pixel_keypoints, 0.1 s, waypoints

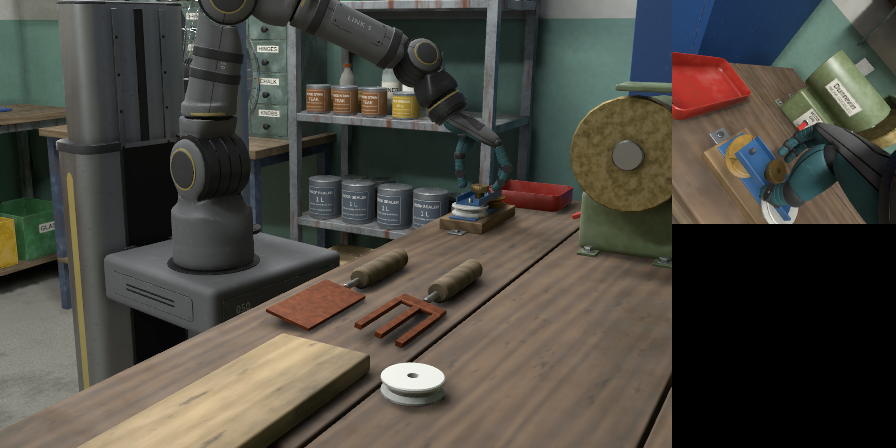R 232 -67 1271, 0 97 24, 92 10 -39, 41, tips 12 13 105, 18 66 105, 3 67 105. Base. Camera 312, 0 -97 -25

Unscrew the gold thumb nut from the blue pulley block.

R645326498625435498660440500t501500500i500500500m500500501 B500501500
